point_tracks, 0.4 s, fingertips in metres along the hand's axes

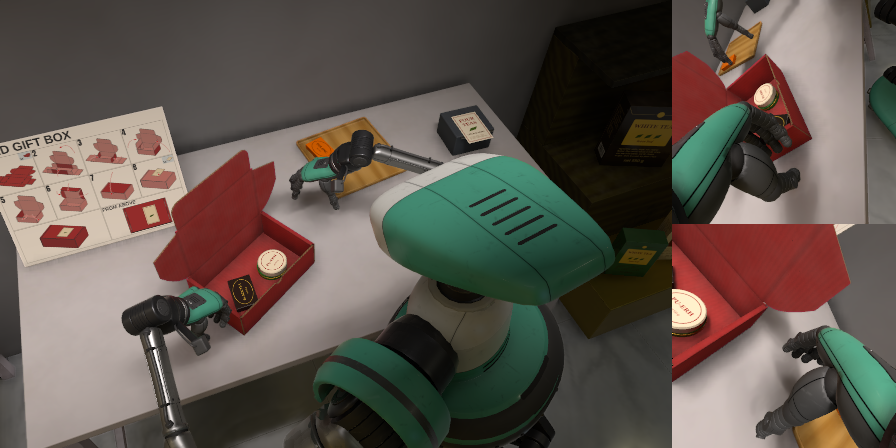R -50 -61 1407, -1 62 78, -94 -28 21, 92, tips 15 -6 125, 21 100 126, 4 100 125, -13 100 122, -28 100 104. L -250 214 1167, -2 61 79, -57 64 -51, 28, tips 15 -25 124, 21 -68 125, 4 -69 126, -13 -69 122, -27 -70 109. Base. Camera 1174, 1 -62 -78
0: (313.8, 164.0, 1.313)
1: (335.9, 204.5, 1.395)
2: (293.7, 192.3, 1.419)
3 thumb: (0.015, -0.006, 0.125)
4 index: (0.021, 0.100, 0.126)
5 middle: (0.004, 0.100, 0.125)
6 ring: (-0.013, 0.100, 0.122)
7 little: (-0.028, 0.100, 0.104)
10: (202.6, 297.7, 1.072)
11: (204.3, 336.5, 1.154)
12: (220.3, 319.4, 1.179)
13 thumb: (0.015, -0.025, 0.124)
14 index: (0.021, -0.068, 0.125)
15 middle: (0.004, -0.069, 0.126)
16 ring: (-0.013, -0.069, 0.122)
17 little: (-0.027, -0.070, 0.109)
base: (0.000, 0.000, 0.000)

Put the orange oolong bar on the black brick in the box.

0: (321.4, 137.8, 1.386)
1: (339.1, 181.5, 1.461)
2: (304.6, 162.6, 1.501)
4 index: (0.021, 0.101, 0.126)
5 middle: (0.004, 0.101, 0.125)
6 ring: (-0.012, 0.101, 0.122)
7 little: (-0.028, 0.101, 0.105)
10: (202.6, 297.6, 1.072)
11: (204.3, 336.5, 1.155)
12: (220.3, 319.3, 1.179)
15 middle: (0.004, -0.068, 0.126)
